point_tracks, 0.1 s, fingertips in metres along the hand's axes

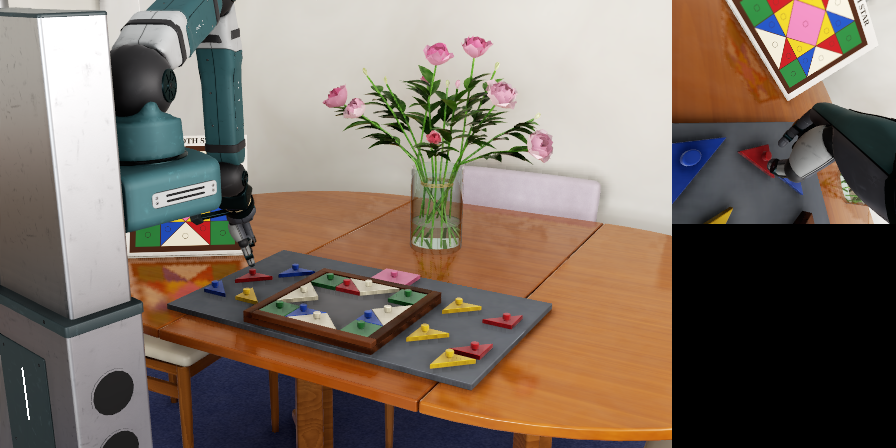R -184 72 1777, 26 92 30, -11 -28 95, 13, tips 15 28 124, 15 66 125, 7 44 74. Base. Camera 1338, -1 -96 -29
0: (232.7, 205.0, 1.742)
1: (249.4, 259.0, 1.762)
2: (249.2, 254.2, 1.793)
3 thumb: (0.015, 0.028, 0.124)
4 index: (0.015, 0.066, 0.125)
5 middle: (0.007, 0.044, 0.074)
base: (0.000, 0.000, 0.000)

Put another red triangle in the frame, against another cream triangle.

0: (233.1, 212.3, 1.747)
1: (249.8, 266.0, 1.767)
2: (249.6, 261.1, 1.799)
3 thumb: (0.015, 0.027, 0.124)
5 middle: (0.006, 0.044, 0.075)
